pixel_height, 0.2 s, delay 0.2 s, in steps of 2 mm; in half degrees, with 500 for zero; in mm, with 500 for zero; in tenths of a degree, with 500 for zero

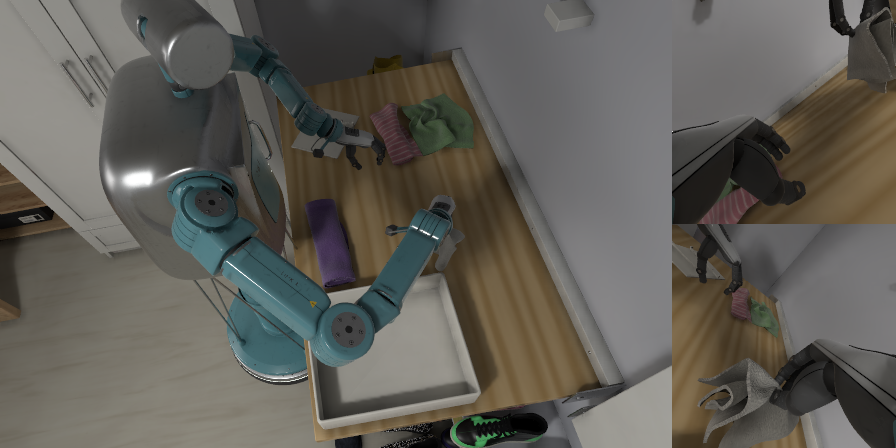R 154 953 592, 13 99 10, 40 -14 91, 5, tips 15 37 124, 22 58 125, 4 57 124. L -13 1023 862, 22 97 -11, -97 21 -10, 44, tips 15 -17 124, 21 -76 125, 4 -77 125. Base. Camera 1915, -9 84 54, 99 11 0

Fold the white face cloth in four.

R442226479499497500495t501518493i499489496m500496498 L368162446500500500501t500500500i500500500m500500500 B500500500
